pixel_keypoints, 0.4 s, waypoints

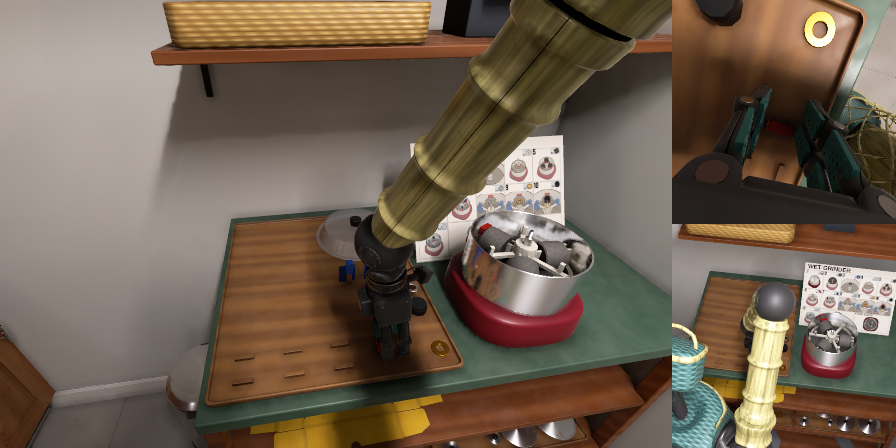R 102 211 614, 14 81 57, 17 55 -82, 39. Base. Head 8 34. Camera 565, 0 -83 -56

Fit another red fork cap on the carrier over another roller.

R550605503549651503559691503 B500500500 E500500
